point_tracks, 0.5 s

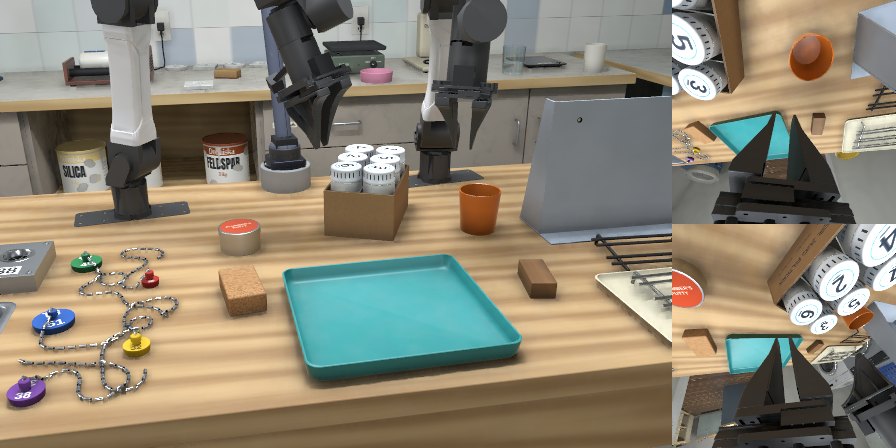R -27 -131 1026, 38 91 14, 76 -40 51, 14. L 195 -127 1004, -5 97 24, 96 12 -27, 22. Camera 426, -1 -93 -38
0: (288.1, 66.7, 1.009)
1: (309.6, 142.8, 1.018)
2: (326.1, 135.7, 1.035)
10: (470.3, 59.8, 0.976)
11: (476.1, 141.4, 0.999)
12: (448.7, 139.2, 1.010)

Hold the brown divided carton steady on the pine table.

0: (265.8, 78.0, 1.024)
1: (302.6, 145.7, 1.019)
2: (315.9, 137.7, 1.042)
10: (450.1, 81.7, 0.929)
11: (450.0, 167.7, 0.945)
12: (424.7, 162.6, 0.968)
